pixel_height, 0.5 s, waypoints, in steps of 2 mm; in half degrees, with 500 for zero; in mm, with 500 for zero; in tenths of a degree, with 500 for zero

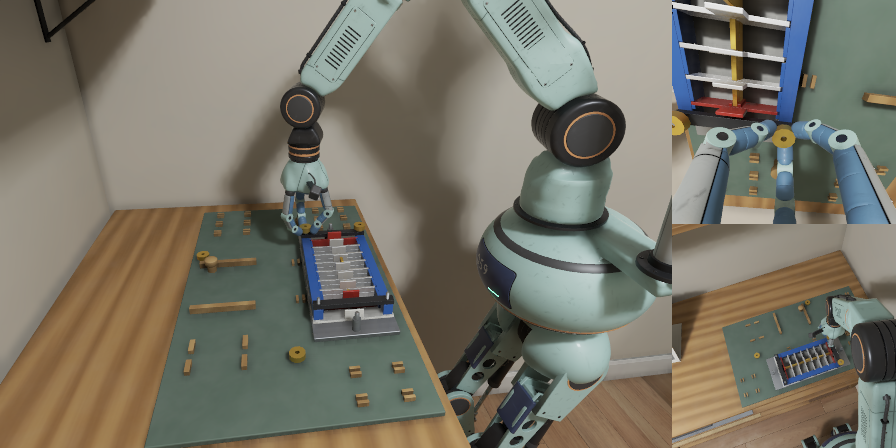R -55 428 800, 0 100 0, -97 0 24, 18, tips 0 -17 146, 13 10 146, -14 10 147. Base. Camera 1353, 1 47 88, 100 -2 0

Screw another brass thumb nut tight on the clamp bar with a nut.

R305225463500628500485t500510495i487491493m513489492 B500500500
